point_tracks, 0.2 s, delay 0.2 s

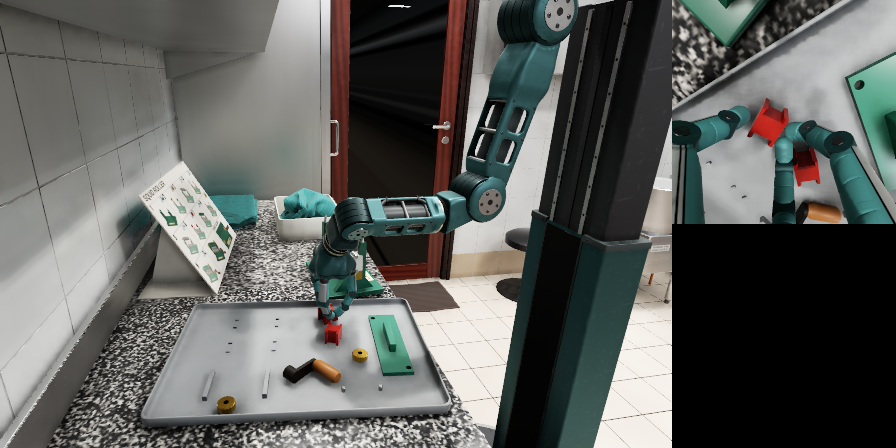R -7 189 904, 0 94 33, 57 28 -77, 28, tips 0 -46 153, 9 5 153, -9 5 153. Base. Camera 1358, 1 -94 -33
0: (331.6, 259.1, 0.864)
1: (325.6, 304.4, 0.923)
2: (338.0, 314.0, 0.886)
3: (0.000, -0.046, 0.153)
4: (0.009, 0.005, 0.153)
5: (-0.009, 0.005, 0.153)
base: (0.000, 0.000, 0.000)

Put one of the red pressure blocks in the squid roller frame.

0: (331.2, 261.6, 0.867)
1: (325.3, 306.6, 0.925)
2: (337.3, 316.0, 0.889)
3: (0.000, -0.041, 0.153)
